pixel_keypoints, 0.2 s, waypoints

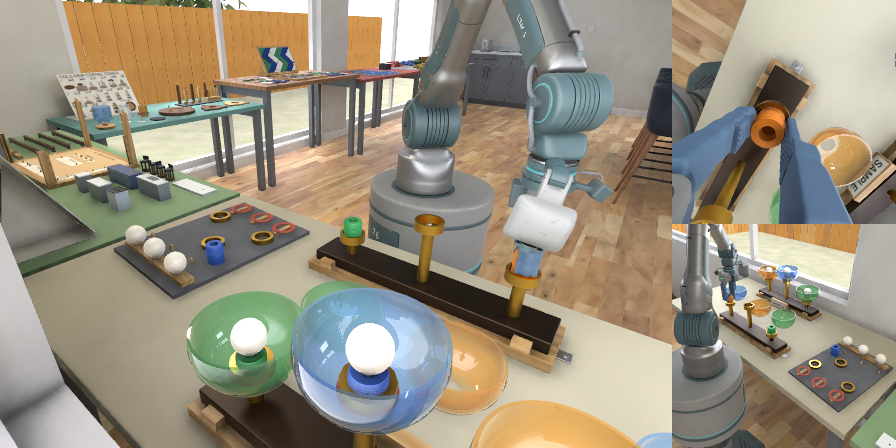R 299 66 625, 0 90 44, -40 40 -83, 36. Base. Camera 484, 1 -90 -44

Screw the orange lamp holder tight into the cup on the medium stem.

R700452508689551493675565522 B500500500
